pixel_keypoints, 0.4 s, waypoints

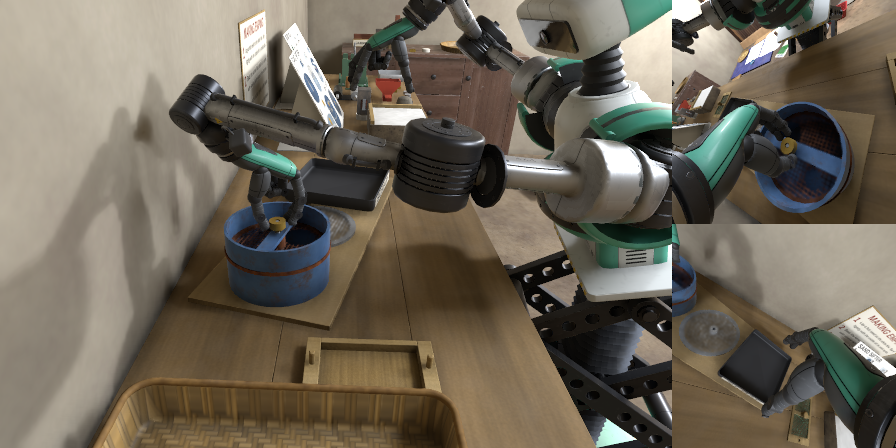R 95 -288 999, -2 88 47, -98 -10 15, 96, tips 15 -12 123, 24 105 124, 6 106 125, -10 40 67, -22 39 60. L -95 -8 779, -3 88 47, -85 23 -47, 30, tips 15 -24 125, 24 -69 125, 6 -69 125, -10 -41 66, -21 -39 60. Base. Camera 486, 2 -88 -48

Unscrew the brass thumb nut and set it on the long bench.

R548201500t500500500i499500500m500500500r500500500l501500500 L438386501434494506448488495t500496500i500507500m500505500r500500500l500500500 B500500500
